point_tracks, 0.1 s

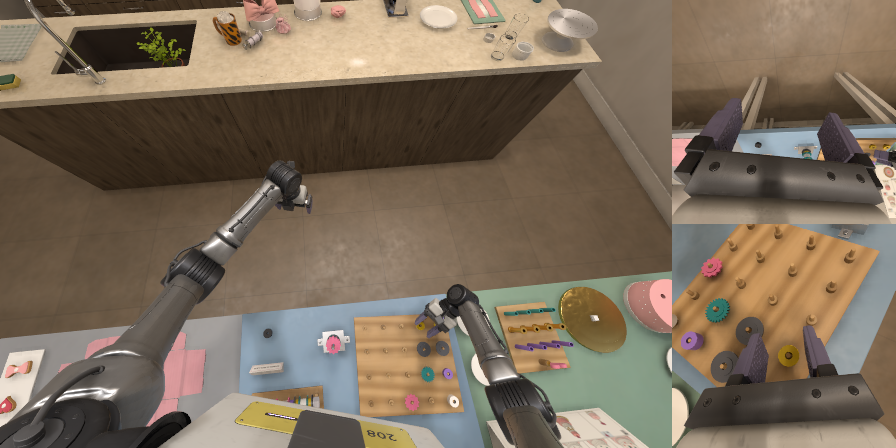R 319 372 847, -60 71 37, -66 -70 27, 45. L -142 -64 808, 0 36 93, 99 14 -5, 94. Base. Camera 1002, 0 -36 -93
0: (449.1, 306.8, 0.802)
1: (430.3, 333.5, 0.838)
2: (416.5, 318.8, 0.855)
10: (287.1, 186.7, 0.696)
11: (310.0, 206.6, 0.805)
12: (277.6, 202.1, 0.811)
base: (0.000, 0.000, 0.000)

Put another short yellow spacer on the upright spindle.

0: (448.1, 306.9, 0.810)
1: (429.5, 333.4, 0.845)
2: (415.8, 318.7, 0.863)
10: (287.2, 186.7, 0.696)
11: (310.0, 206.6, 0.805)
12: (277.7, 202.1, 0.811)
